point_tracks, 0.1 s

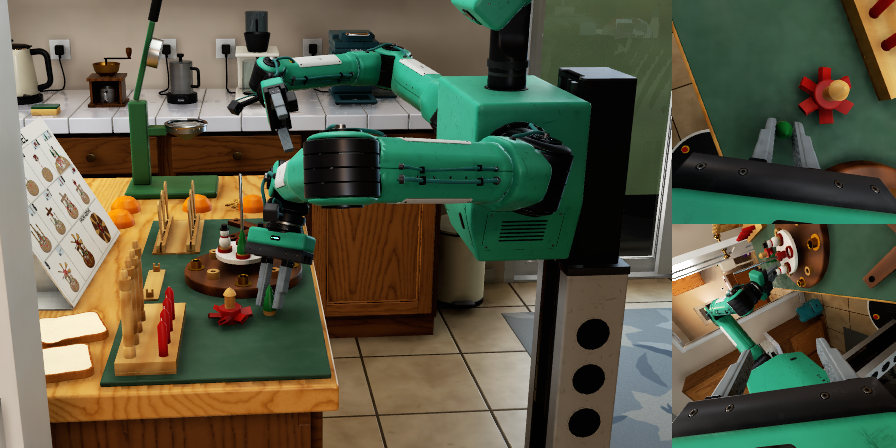R -107 -197 1911, 24 66 -71, 10 71 70, 80. L -114 132 1552, -18 98 -9, -91 -13 40, 21. Base. Camera 632, 1 -95 -30
0: (273.4, 97.7, 1.996)
1: (281.0, 110.9, 1.876)
2: (287.6, 147.8, 1.946)
10: (282.0, 231.5, 1.563)
11: (258.5, 297.9, 1.560)
12: (279.4, 301.9, 1.544)
base: (0.000, 0.000, 0.000)

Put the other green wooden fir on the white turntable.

0: (273.3, 97.8, 1.996)
1: (280.8, 111.0, 1.876)
2: (287.4, 147.9, 1.946)
10: (281.8, 226.4, 1.560)
11: (261.0, 293.5, 1.555)
12: (276.5, 296.4, 1.543)
